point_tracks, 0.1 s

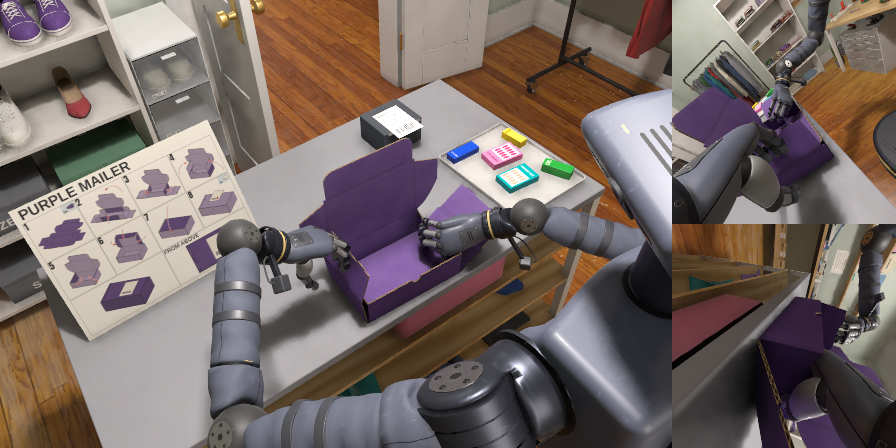R 201 27 1259, -51 -12 85, -78 49 -39, 0, tips 16 40 123, 21 52 126, 4 51 124, -12 50 122, -27 49 109. L -15 97 1103, 25 59 77, -83 53 -14, 49, tips 15 -16 124, 21 -78 125, 5 -81 126, -13 -78 122, -27 -80 109. Base. Camera 988, -8 -68 -73
0: (466.5, 243.7, 1.157)
1: (431.1, 233.1, 1.263)
2: (424.5, 237.7, 1.255)
3: (0.016, 0.040, 0.123)
4: (0.021, 0.052, 0.126)
5: (0.004, 0.051, 0.124)
6: (-0.012, 0.050, 0.122)
7: (-0.027, 0.049, 0.109)
10: (309.3, 237.9, 1.011)
11: (311.9, 284.0, 1.098)
12: (342.2, 264.2, 1.108)
13: (0.015, -0.016, 0.124)
14: (0.021, -0.078, 0.125)
15: (0.005, -0.081, 0.126)
16: (-0.013, -0.078, 0.122)
17: (-0.027, -0.080, 0.109)
base: (0.000, 0.000, 0.000)

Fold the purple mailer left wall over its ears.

0: (466.4, 246.5, 1.162)
1: (430.5, 234.7, 1.267)
2: (423.9, 239.3, 1.259)
3: (0.020, 0.071, 0.107)
4: (0.019, 0.029, 0.115)
5: (0.005, 0.043, 0.119)
6: (-0.012, 0.047, 0.121)
10: (330.5, 227.1, 1.025)
11: (325.1, 276.1, 1.106)
12: (355.4, 259.0, 1.122)
15: (0.004, -0.079, 0.126)
17: (-0.028, -0.080, 0.109)
base: (0.000, 0.000, 0.001)
